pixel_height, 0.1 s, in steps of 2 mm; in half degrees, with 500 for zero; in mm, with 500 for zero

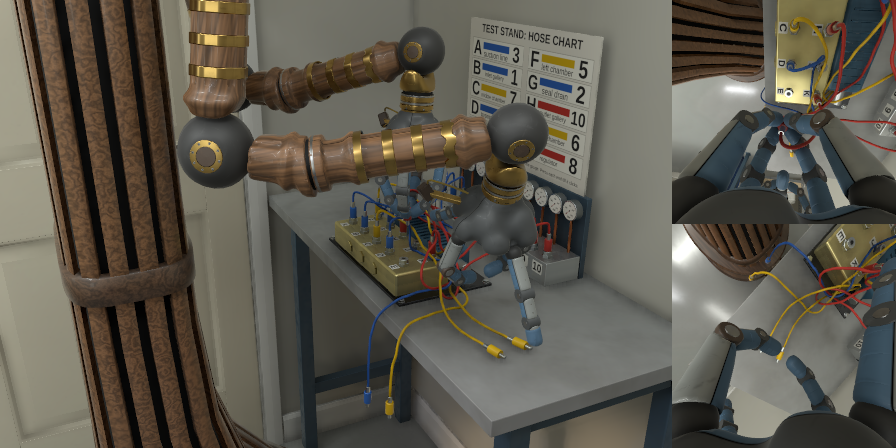R 218 512 1011, -6 93 35, 92 -8 39, 17, tips 0 -18 162, 143 0 160, 0 18 163, -146 0 157. L 121 465 1213, -8 100 -6, 32 8 94, 8, tips 0 13 178, 14 0 179, 0 -15 179, -13 0 179. Camera 1485, -1 38 93, 100 3 0

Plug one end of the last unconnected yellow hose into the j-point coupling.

R490297472486493492499t500500500i503500497m500500499r501500500 L405219495502507505492t500471479i457501465m500542466r542500465
